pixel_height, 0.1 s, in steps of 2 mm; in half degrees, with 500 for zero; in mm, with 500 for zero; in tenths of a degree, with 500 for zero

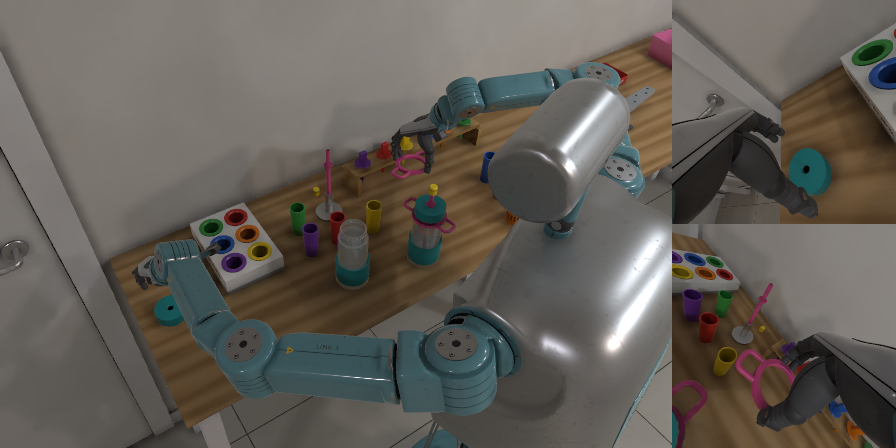R 177 872 1055, 0 99 -10, -75 7 66, 71, tips 15 5 125, 21 91 125, 4 91 125. L -370 982 751, 0 100 0, 83 0 -56, 96, tips 15 9 124, 21 -103 125, 4 -103 126. Base. Camera 1917, 0 72 70, 100 1 0

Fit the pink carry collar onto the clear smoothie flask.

R394167525498509499485t501518500i499489500m500496500 L165292467500500500500t500499501i500500501m500499500 B500500500
